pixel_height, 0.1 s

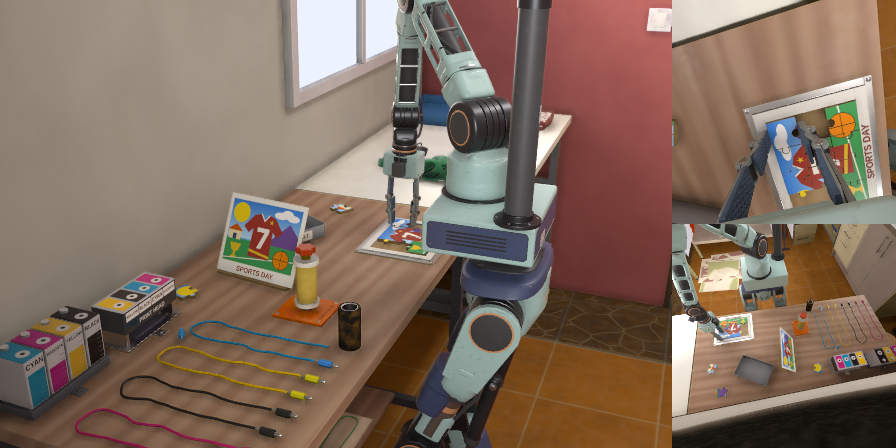R 167 765 1939, -1 100 0, 91 1 -41, 47. Base. Camera 795, 0 37 93, 100 1 0

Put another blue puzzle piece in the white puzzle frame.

R401216030500500500518 B500500500
